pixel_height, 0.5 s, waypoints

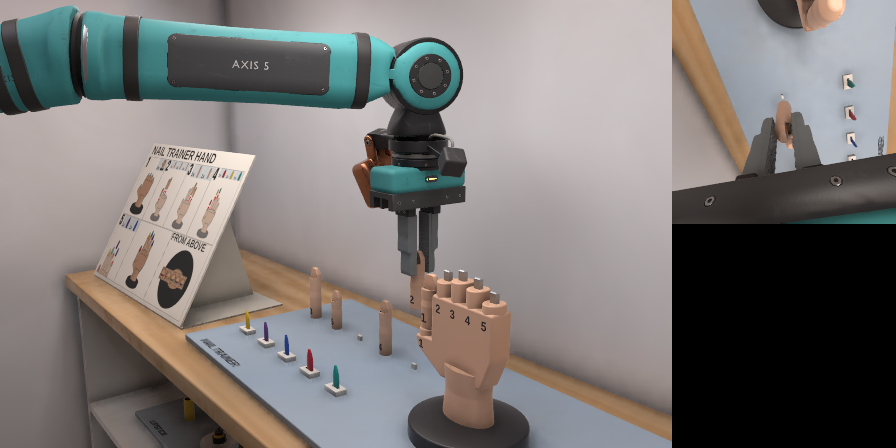R 96 207 795, 0 100 0, -85 0 -53, 17. Camera 363, 0 19 98, 100 2 0

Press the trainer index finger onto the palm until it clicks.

R437196251500500500483
